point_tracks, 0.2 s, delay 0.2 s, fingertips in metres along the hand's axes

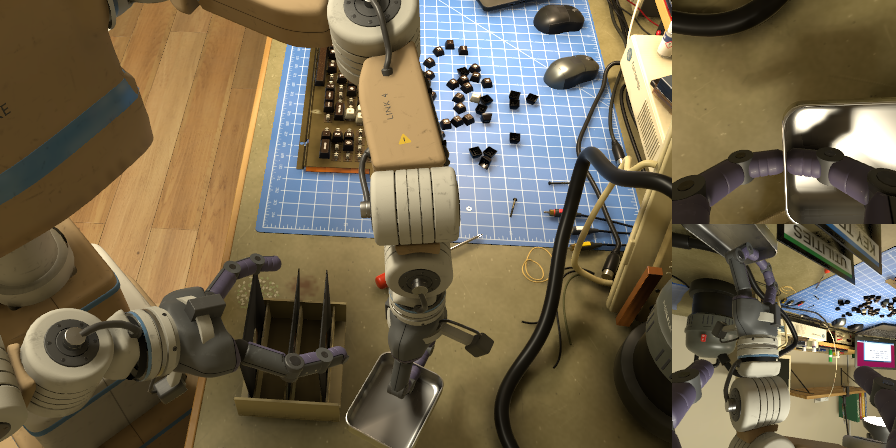R -36 84 703, 75 -10 65, -54 -67 52, 109, tips 0 -63 146, 0 62 147. L 99 182 872, 8 65 76, -49 69 -53, 0, tips 0 8 129, 0 -6 130. Camera 868, 0 -61 -79
0: (191.7, 332.1, 0.625)
1: (333.2, 356.8, 0.670)
2: (267.0, 262.5, 0.736)
3 thumb: (0.000, -0.063, 0.146)
4 index: (0.000, 0.062, 0.147)
10: (416.1, 317.1, 0.781)
11: (412.1, 376.6, 0.867)
12: (419.0, 363.7, 0.878)
13 thumb: (0.000, 0.008, 0.129)
14 index: (0.000, -0.006, 0.130)

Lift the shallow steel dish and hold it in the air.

0: (195.7, 367.8, 0.622)
1: (339.7, 389.5, 0.662)
2: (274.4, 289.9, 0.729)
3 thumb: (0.000, -0.063, 0.147)
4 index: (0.000, 0.063, 0.147)
10: (434.0, 262.2, 0.712)
11: (423.7, 332.9, 0.798)
12: (435.8, 322.4, 0.806)
13 thumb: (0.000, -0.006, 0.119)
14 index: (0.000, 0.016, 0.113)
